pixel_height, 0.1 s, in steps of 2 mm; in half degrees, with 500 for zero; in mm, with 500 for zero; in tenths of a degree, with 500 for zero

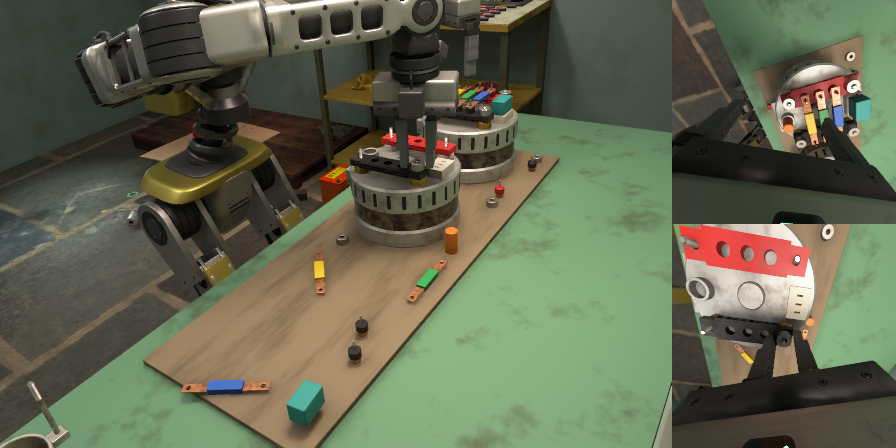R 82 346 737, -1 100 0, 96 0 -27, 26. L 190 306 1064, 0 100 0, 40 0 -92, 110. Base. Camera 1338, -5 52 85, 99 10 0

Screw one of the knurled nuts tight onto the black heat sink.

R416157496500500500486
